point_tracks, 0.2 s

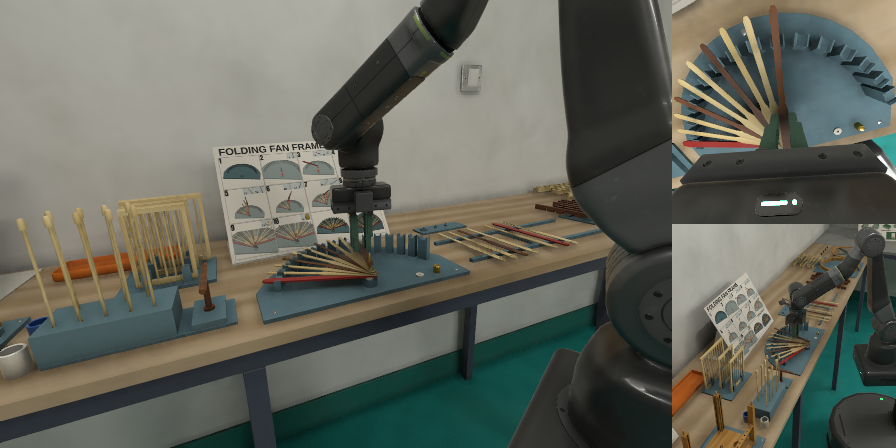R 51 41 630, 6 96 28, 99 -9 10, 13. Base. Camera 266, -6 -96 -27
0: (358.5, 184.1, 0.597)
1: (352.5, 244.2, 0.629)
2: (368.7, 242.7, 0.632)
base: (0.000, 0.000, 0.000)

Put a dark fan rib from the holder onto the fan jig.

0: (358.9, 188.4, 0.599)
1: (353.8, 248.0, 0.631)
2: (368.1, 246.6, 0.634)
